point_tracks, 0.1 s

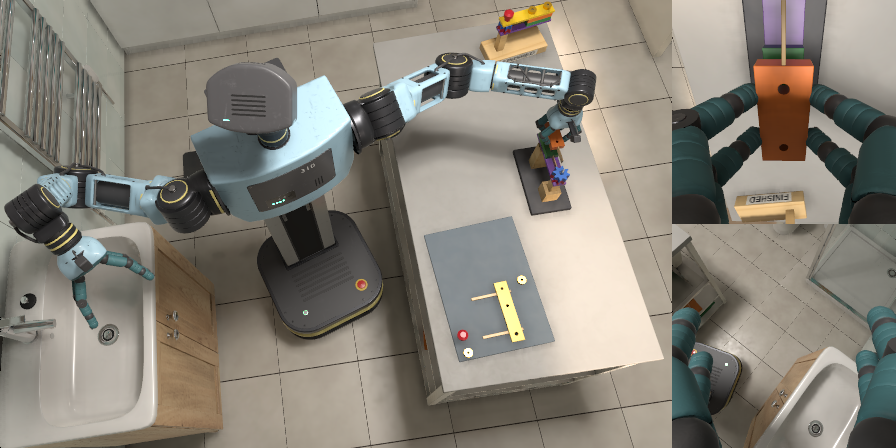R -418 137 1078, 49 74 46, -70 65 -31, 112, tips 19 -66 131, 19 66 131, -19 66 131, -19 -66 131. L 605 -249 1554, 8 35 93, -99 15 3, 29, tips 18 23 130, 19 -23 131, -19 -23 131, -19 23 130. Base. Camera 2379, -7 -36 -93
0: (73.4, 249.4, 1.022)
1: (144.8, 271.1, 1.098)
2: (89.0, 318.3, 1.058)
3: (0.019, -0.066, 0.131)
4: (0.019, 0.066, 0.131)
5: (-0.019, 0.066, 0.131)
6: (-0.019, -0.066, 0.131)
10: (566.5, 109.6, 1.442)
11: (544.5, 134.4, 1.554)
12: (562.3, 131.6, 1.553)
13: (0.018, 0.023, 0.130)
14: (0.019, -0.023, 0.131)
15: (-0.019, -0.023, 0.131)
16: (-0.019, 0.023, 0.130)
base: (0.000, 0.000, 0.000)

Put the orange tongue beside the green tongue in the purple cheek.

0: (73.5, 249.5, 1.022)
1: (144.8, 271.1, 1.098)
2: (89.0, 318.3, 1.058)
10: (566.0, 111.0, 1.448)
11: (546.7, 135.2, 1.560)
12: (559.3, 133.2, 1.559)
13: (0.018, 0.002, 0.123)
14: (0.019, 0.011, 0.115)
15: (-0.019, 0.011, 0.114)
16: (-0.019, -0.010, 0.115)
